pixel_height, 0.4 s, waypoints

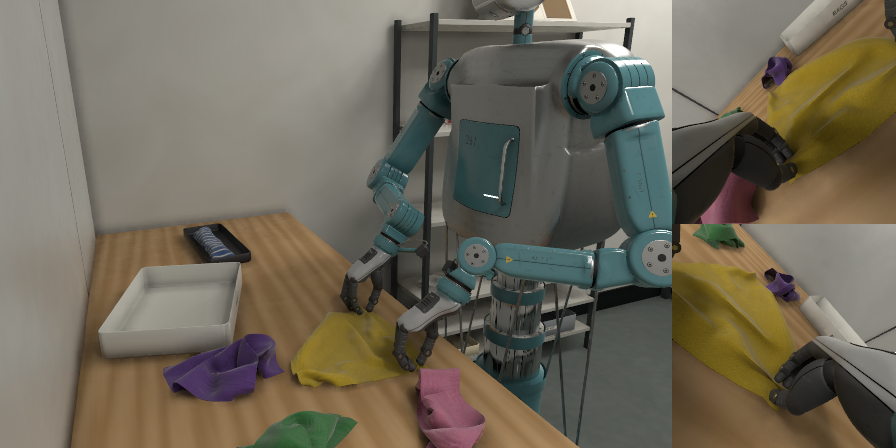R 54 518 1071, 0 100 0, -94 0 -34, 11, tips 15 35 123, 21 60 124, 4 62 124. L 139 518 846, -1 100 0, 94 1 35, 7, tips 16 -39 122, 21 -60 124, 4 -62 124. Base. Camera 532, -1 29 96, 100 2 0

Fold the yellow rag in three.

R364307012500500500489t501513496i500492498m500496499 L416360013500500500493t500492498i500507499m500504500 B500500500
